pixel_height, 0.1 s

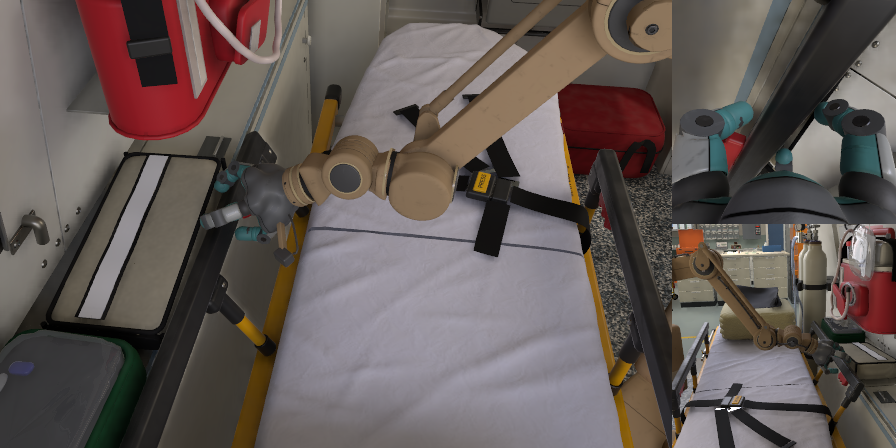R -166 646 692, -86 49 11, -49 -87 6, 71, tips 0 -46 120, 40 23 119, -40 23 119. Camera 708, 0 70 72, 100 0 0

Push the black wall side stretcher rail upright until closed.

R224212059500500500501t500500499i500500500m500500500
